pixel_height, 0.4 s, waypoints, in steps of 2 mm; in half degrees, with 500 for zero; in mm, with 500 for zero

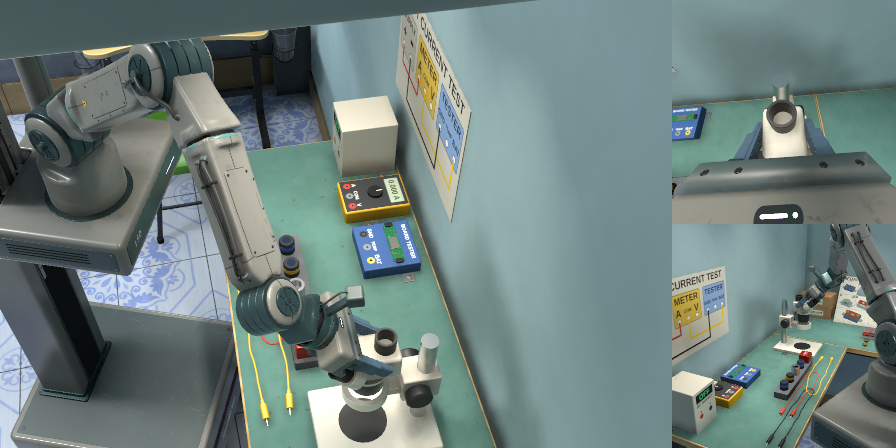R 71 1018 630, 69 71 13, 19 -1 -98, 56. Camera 2056, 1 75 66, 100 -1 0

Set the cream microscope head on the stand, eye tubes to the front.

R375353515501500501484
